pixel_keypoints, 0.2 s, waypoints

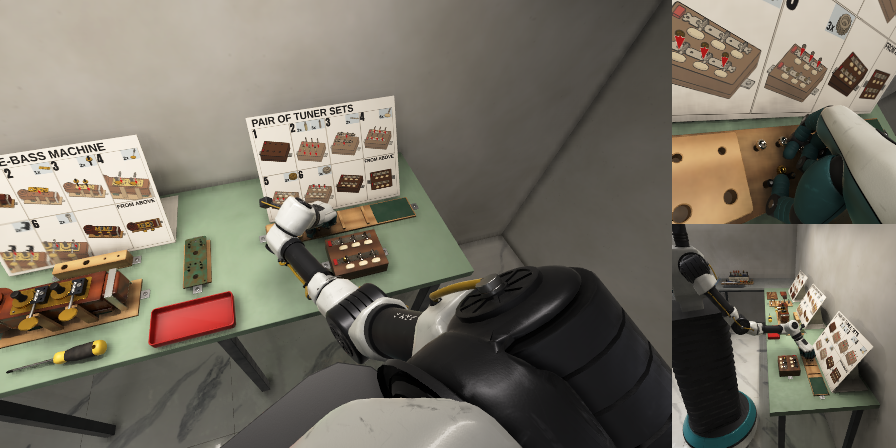R -55 15 934, 2 59 80, 44 -73 53, 8, tips 17 30 106, 18 64 108, 7 44 74, -10 40 66, -21 39 60. Base. Head -38 52. Camera 747, 0 -62 -78

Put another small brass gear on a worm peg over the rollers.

R478467499477513497484500502t501500500i500500500m500500500r500500500l500500500 B500500500
